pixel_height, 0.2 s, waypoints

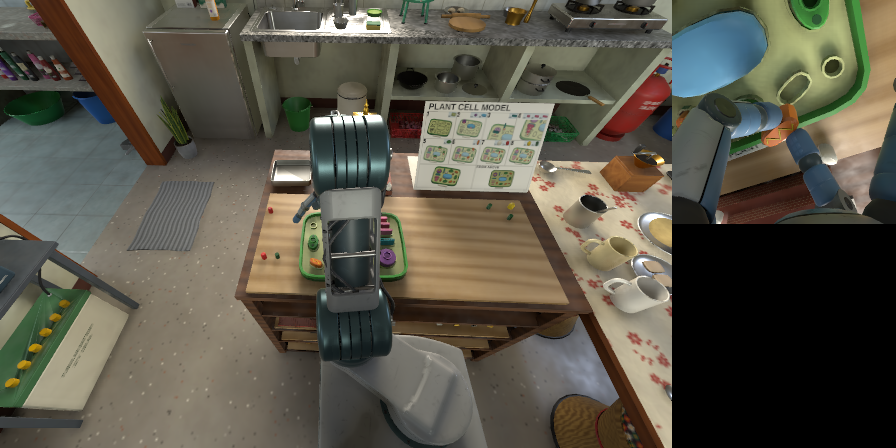R -11 640 533, -2 100 5, -36 -5 93, 13, tips 0 -16 158, 113 0 147, 0 16 158, -112 0 148. Base. Camera 742, 0 80 60, 100 0 0

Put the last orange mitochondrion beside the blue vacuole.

R325214083500493500487t500504498i499500500m500493497r500500500 B500500500
